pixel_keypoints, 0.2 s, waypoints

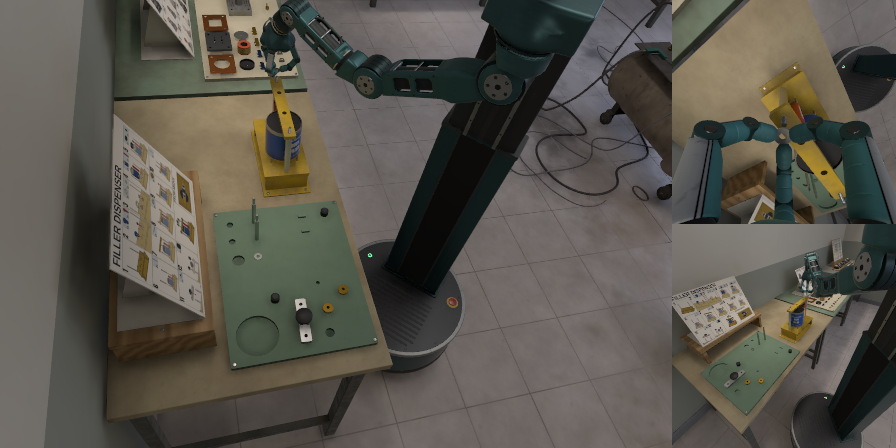R -179 -459 1490, -13 59 80, 64 66 -39, 16, tips 0 -18 136, 14 8 136, -13 8 136. Base. Camera 1974, 13 -59 -80

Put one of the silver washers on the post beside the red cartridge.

R442224505438273503443278507t500502498i496498497m504498497
